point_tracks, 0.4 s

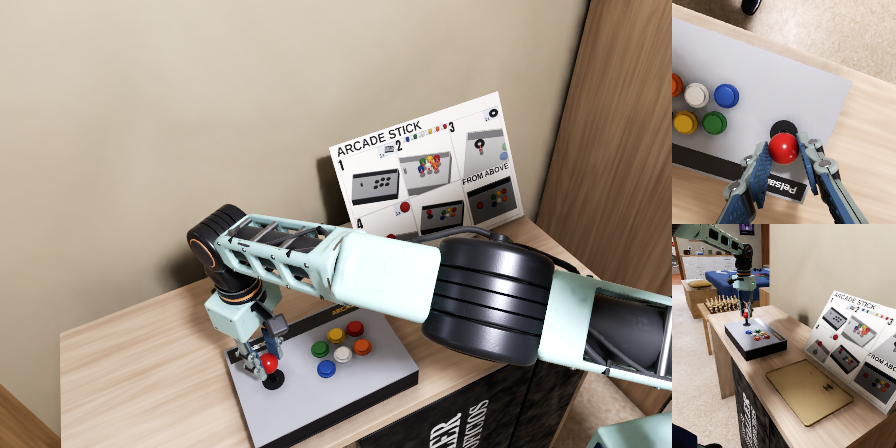R -117 224 807, 10 74 67, -52 61 -60, 33. Base. Camera 817, -10 -73 -67
0: (249.0, 313.3, 0.727)
1: (274.1, 345.3, 0.823)
2: (254.9, 369.9, 0.791)
base: (0.000, 0.000, 0.000)

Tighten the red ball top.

0: (248.5, 313.7, 0.726)
1: (275.4, 343.4, 0.825)
2: (252.7, 372.9, 0.788)
